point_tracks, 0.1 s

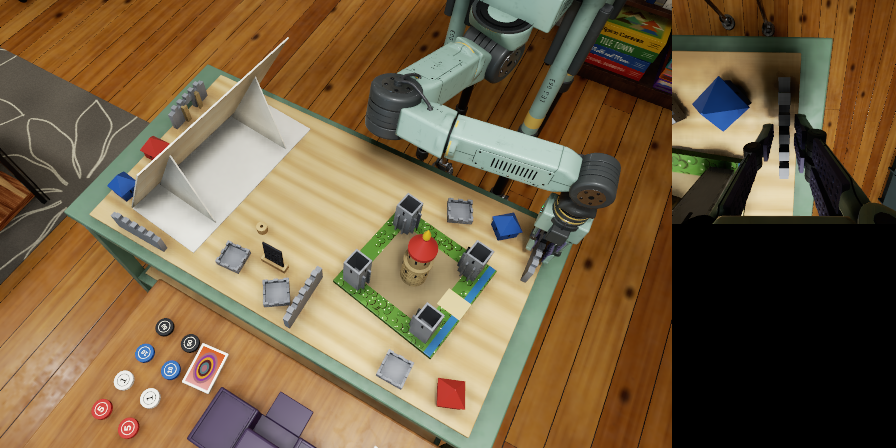R 424 48 1022, 1 48 88, 87 43 -24, 26. Base. Camera 985, 0 -48 -88
0: (563.4, 217.7, 0.916)
1: (529.6, 241.2, 1.027)
2: (551.1, 251.1, 1.016)
base: (0.000, 0.000, 0.000)

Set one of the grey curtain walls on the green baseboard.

0: (562.8, 218.3, 0.919)
1: (529.2, 241.8, 1.030)
2: (550.7, 251.7, 1.018)
